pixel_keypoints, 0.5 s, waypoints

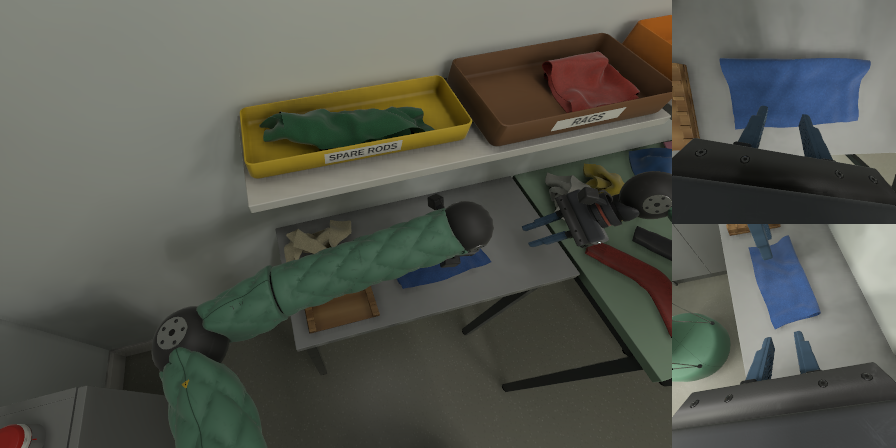R 449 26 721, -64 38 67, -15 -92 37, 29. L 232 73 738, 5 33 94, 100 -7 -3, 45. Base. Camera 748, -3 -52 -85

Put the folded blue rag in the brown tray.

R756484500 L614506604612535583589546570 B500500500
